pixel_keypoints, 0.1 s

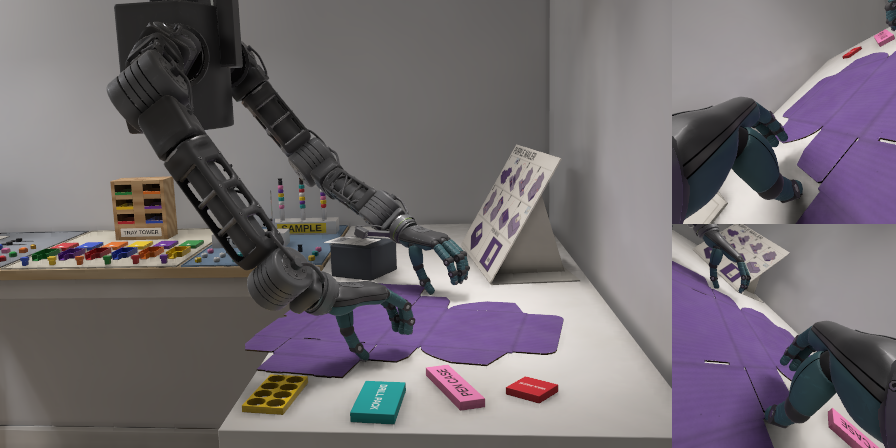R 71 183 1218, 41 83 37, 76 -54 37, 59, tips 14 10 125, 21 83 125, 4 84 125, -12 85 122. L 215 120 1550, 34 93 -16, -60 34 72, 57, tips 15 -12 124, 21 -84 125, 4 -84 125, -12 -85 122. Base. Camera 422, -5 -98 -17

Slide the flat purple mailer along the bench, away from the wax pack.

R501581507512694505552648504t498494500i500500500m500500500r500500500 L561509504569598505597581503t502503500i500500500m500500500r500500500 B500500500
